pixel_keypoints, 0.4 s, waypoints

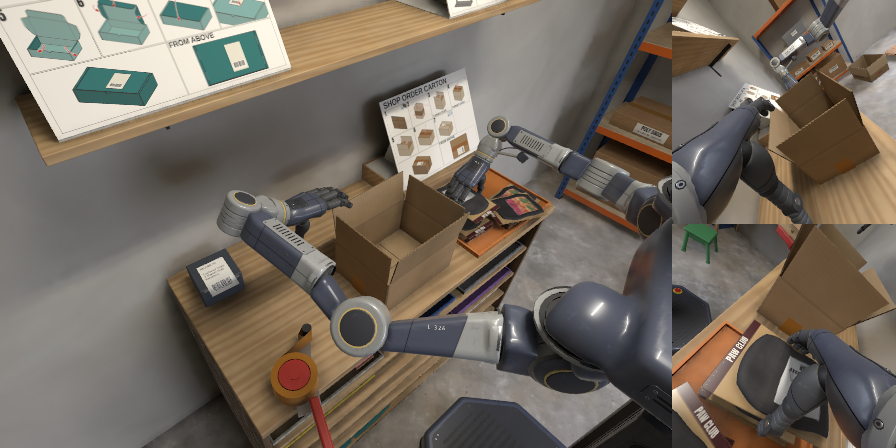R 418 -74 1258, 1 74 68, -77 44 -47, 96, tips 15 -19 119, 21 114 120, 4 112 122, -13 112 119, -28 104 102. L -29 15 909, 29 50 82, -72 67 -15, 96, tips 15 36 106, 21 -129 107, 4 -130 108, -12 -131 104, -31 -125 83. Base. Camera 932, 0 -71 -70

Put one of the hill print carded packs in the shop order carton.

R638408485642447481615464490t496510502i499487504m500496501r500495502l500500500 L468466500t500500500i500500500m500500500r499499500l500500500 B500500500
